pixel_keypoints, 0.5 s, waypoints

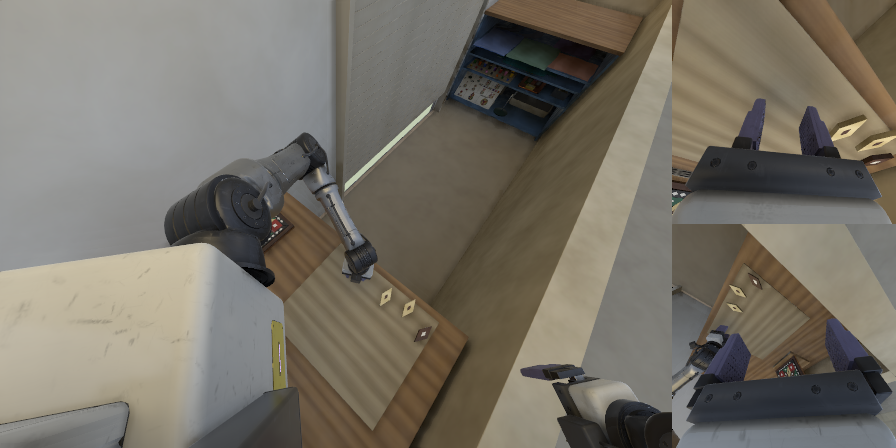R 328 280 332, 0 47 88, 16 87 -46, 94. L 71 176 796, 0 47 88, 98 18 -10, 44. Base. Camera 1669, 0 -47 -88

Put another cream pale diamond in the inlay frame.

R822829500 L556588466558604470539597472 B500500500
